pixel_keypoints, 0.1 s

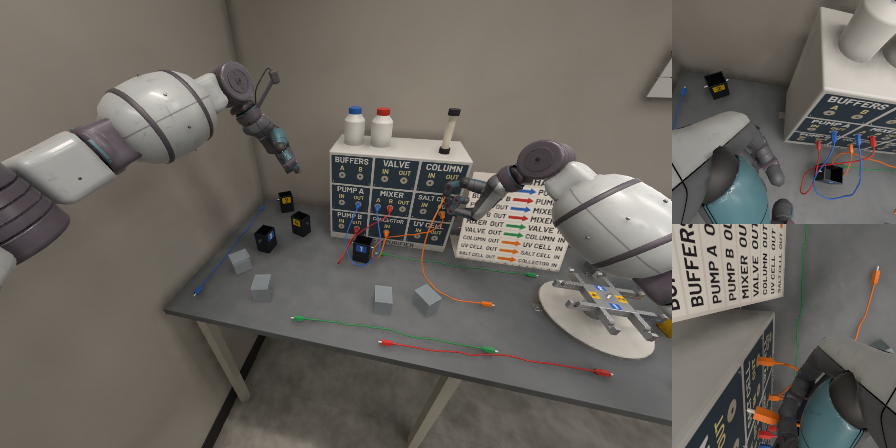R 316 -78 730, -72 -18 67, 15 90 41, 0, tips 24 46 134, 28 63 136, 9 56 79. L -105 -143 682, 56 83 2, 4 0 -100, 7, tips 24 -39 133, 26 -78 135, 9 -54 93. Base. Camera 1412, 0 -82 -58

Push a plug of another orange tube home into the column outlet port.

R653464498t502512494i503488492m500500500 L437368500461420506462423494t500500500i500500500m500501499 B500500500
